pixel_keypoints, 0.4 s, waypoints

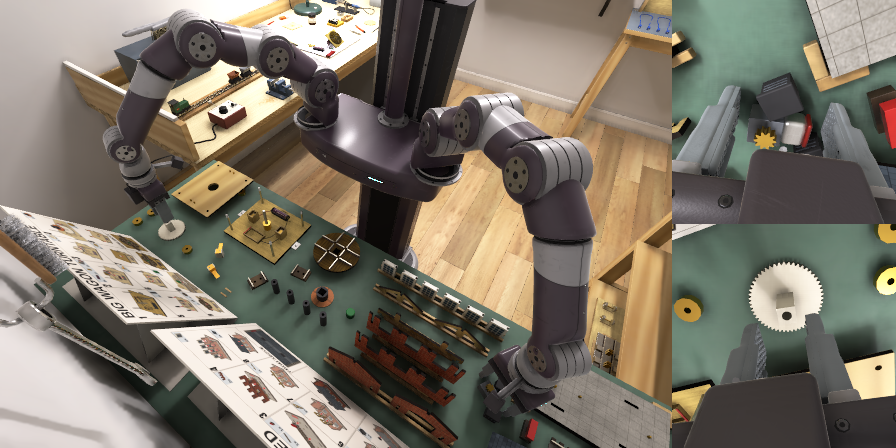R -464 -29 889, -1 64 77, -75 -51 41, 33. L 328 337 668, -1 63 77, 36 72 -59, 65. Base. Camera 1508, 1 -64 -77

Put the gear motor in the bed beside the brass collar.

R308433500333490500322475500 L688721501670768514651726489 B500500500
